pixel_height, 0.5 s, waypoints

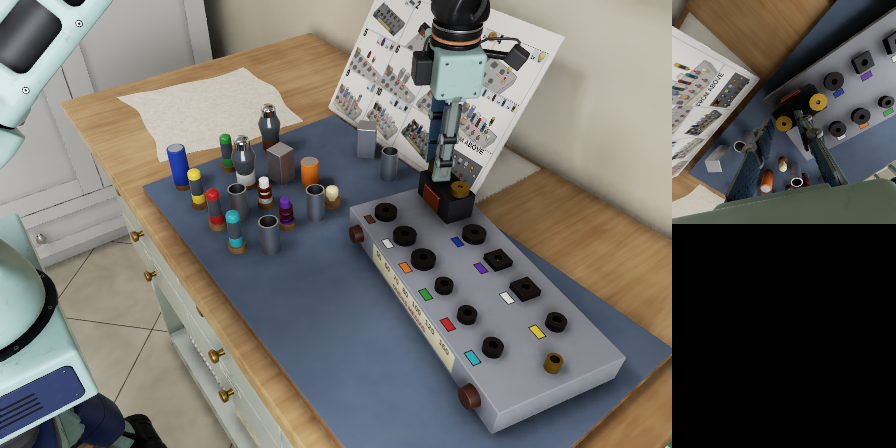R 154 467 685, 0 100 0, 8 0 -100, 38. Base. Camera 600, 0 66 75, 100 0 0

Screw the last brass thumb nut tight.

R437158133500376500500
